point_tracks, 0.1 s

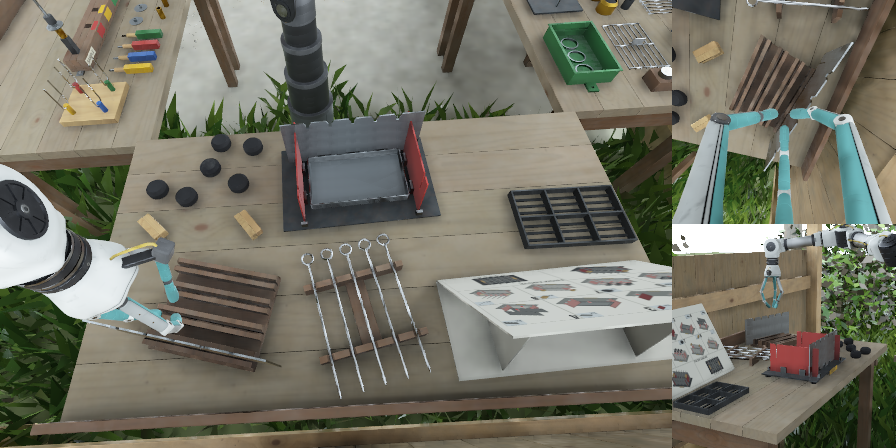R -254 129 507, 5 44 90, -20 88 -42, 22, tips 0 -17 199, 15 9 199, -15 9 199. Base. Camera 697, -4 -45 -89
0: (116.2, 286.7, 0.399)
1: (171.9, 294.7, 0.515)
2: (160.5, 322.3, 0.498)
3: (0.000, -0.017, 0.199)
4: (0.015, 0.009, 0.199)
5: (-0.015, 0.009, 0.199)
base: (0.000, 0.000, 0.000)

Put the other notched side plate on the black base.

0: (108.8, 294.9, 0.396)
1: (166.2, 301.9, 0.512)
2: (154.4, 329.7, 0.494)
